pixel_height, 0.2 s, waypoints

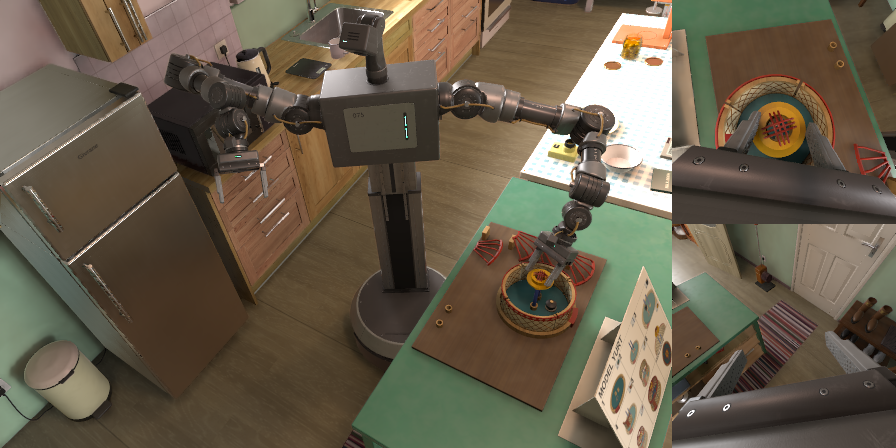R -400 900 1057, 7 64 -77, -94 -21 -27, 110. L 417 1269 971, -48 82 -31, -49 4 87, 64. Base. Camera 1437, -11 70 71, 99 15 0

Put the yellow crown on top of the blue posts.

R243195537 L538275162500500500490 B500500500
